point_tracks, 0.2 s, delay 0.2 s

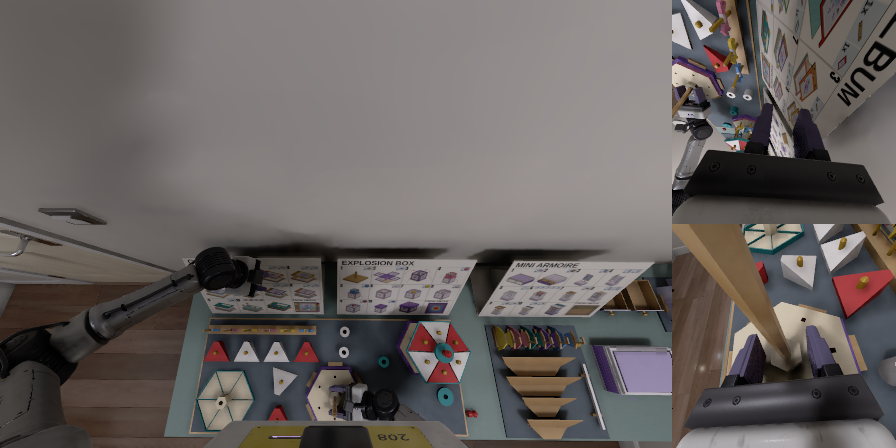R -4 556 781, -89 17 43, 0 -93 37, 52. L -216 164 703, 30 37 88, 9 -93 36, 28. Base. Head 0 69. Camera 995, 0 -36 -93
0: (369.6, 404.4, 0.729)
1: (333.7, 412.4, 0.768)
2: (333.8, 385.4, 0.794)
10: (231.0, 272.1, 0.598)
11: (260.9, 272.0, 0.712)
12: (257.5, 289.2, 0.695)
base: (0.000, 0.000, 0.000)
head: (0.001, 1.198)

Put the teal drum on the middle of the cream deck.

0: (378.1, 394.4, 0.697)
1: (345.6, 414.5, 0.728)
2: (338.6, 387.2, 0.753)
10: (231.1, 272.1, 0.598)
11: (261.0, 272.0, 0.712)
12: (257.6, 289.2, 0.695)
